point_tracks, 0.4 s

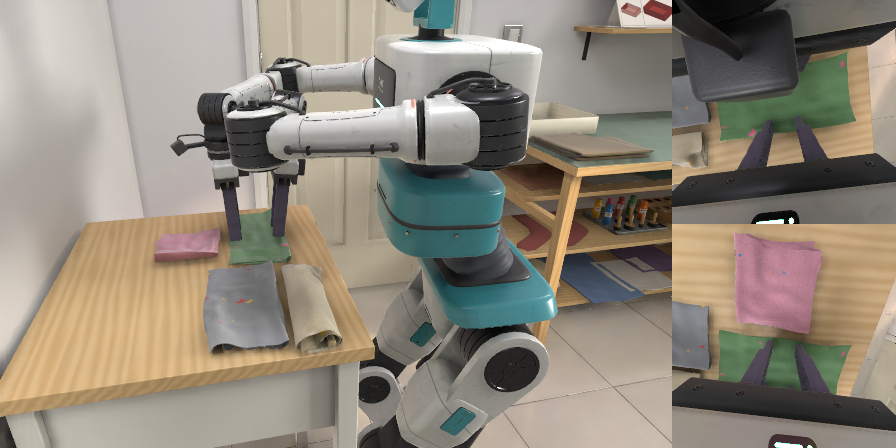R -217 12 1056, 4 90 42, -20 -41 89, 42. L -128 4 1072, -12 92 38, -20 -40 89, 41. Base. Camera 1270, 0 -91 -41
0: (226.4, 176.0, 1.005)
1: (234.4, 234.9, 1.029)
2: (233.8, 222.9, 1.084)
10: (281.1, 172.4, 1.026)
11: (275.2, 219.4, 1.099)
12: (277.9, 230.7, 1.045)
base: (0.000, 0.000, 0.000)

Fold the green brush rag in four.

0: (226.9, 180.6, 1.010)
1: (234.8, 239.1, 1.033)
2: (234.2, 226.9, 1.088)
10: (281.4, 177.1, 1.030)
11: (275.6, 223.5, 1.103)
12: (278.2, 235.0, 1.049)
